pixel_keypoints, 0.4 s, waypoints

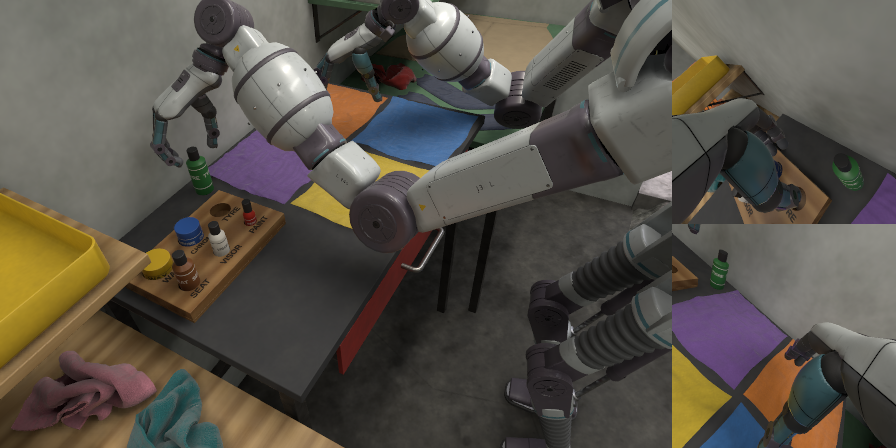R 31 -322 1202, 7 73 68, -95 -16 27, 119, tips 21 -14 152, 30 130 154, 6 130 155. L -289 -155 986, 7 73 68, 82 -43 38, 59, tips 21 -18 153, 30 -98 154, 5 -98 155. Base. Camera 1560, -7 -73 -68

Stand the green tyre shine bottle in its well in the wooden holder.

R509233500539307500485300500 L337286556372353552334374552t500500500i500500500m500501500
